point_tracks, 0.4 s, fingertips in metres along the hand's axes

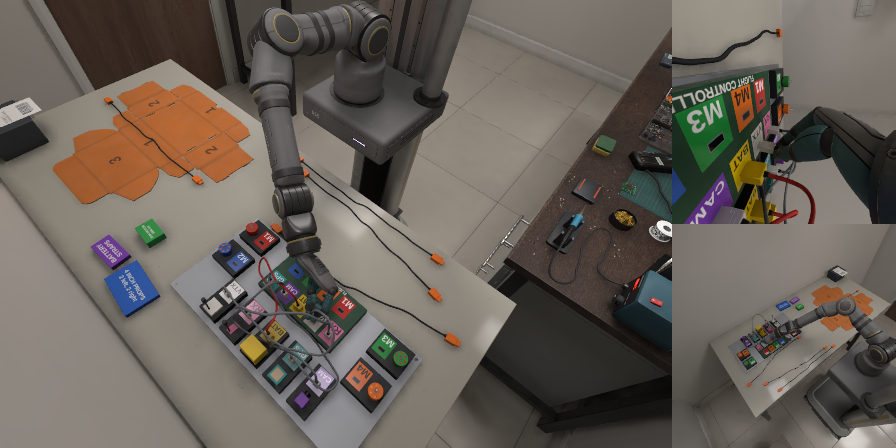R -47 171 665, -32 93 21, 82 38 -42, 0, tips 10 36 105, 13 47 106, 5 37 62. Base. Camera 696, 5 -57 -82
0: (330.4, 255.9, 0.640)
1: (306.1, 310.9, 0.669)
2: (314.5, 316.0, 0.661)
3 thumb: (0.010, 0.036, 0.105)
4 index: (0.013, 0.047, 0.106)
5 middle: (0.005, 0.037, 0.062)
base: (0.000, 0.000, 0.000)

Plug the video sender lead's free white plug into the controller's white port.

0: (328.8, 259.9, 0.653)
1: (305.8, 313.9, 0.683)
2: (314.1, 318.9, 0.674)
3 thumb: (0.015, 0.060, 0.095)
4 index: (0.018, 0.021, 0.095)
5 middle: (0.005, 0.037, 0.060)
